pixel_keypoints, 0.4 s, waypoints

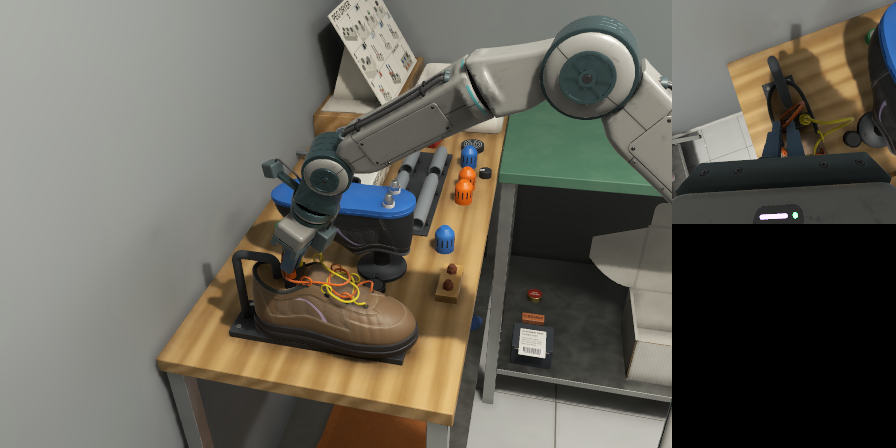R -73 63 1044, -29 65 70, 53 -50 69, 7. Camera 786, -6 -83 -55

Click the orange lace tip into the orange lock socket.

R474482498447566494461544504
